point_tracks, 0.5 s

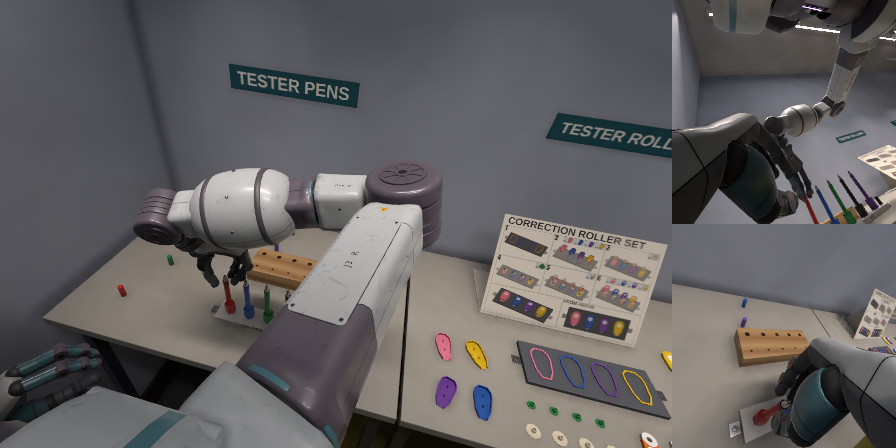R -279 135 808, -17 82 55, 82 -19 54, 23, tips 21 37 153, 34 81 154, 9 80 154. L -470 280 616, 71 -12 69, -28 86 43, 30, tips 22 -33 154, 30 -83 155, 6 -84 154. Base. Camera 1598, 8 -80 -60
0: (221.9, 239.0, 0.742)
1: (213.9, 279.6, 0.796)
2: (231.4, 274.7, 0.820)
3: (0.021, 0.037, 0.153)
4: (0.034, 0.081, 0.154)
5: (0.009, 0.080, 0.154)
10: (-3.4, 402.2, 0.533)
11: (87.9, 379.1, 0.627)
12: (86.6, 361.7, 0.605)
13: (0.022, -0.033, 0.154)
14: (0.030, -0.083, 0.155)
15: (0.006, -0.084, 0.154)
base: (0.000, 0.000, 0.000)

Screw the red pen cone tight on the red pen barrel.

0: (220.3, 235.9, 0.743)
1: (217.7, 281.3, 0.787)
2: (228.0, 271.0, 0.822)
3: (0.022, 0.037, 0.153)
4: (0.034, 0.080, 0.154)
14: (0.030, -0.083, 0.154)
15: (0.006, -0.083, 0.154)
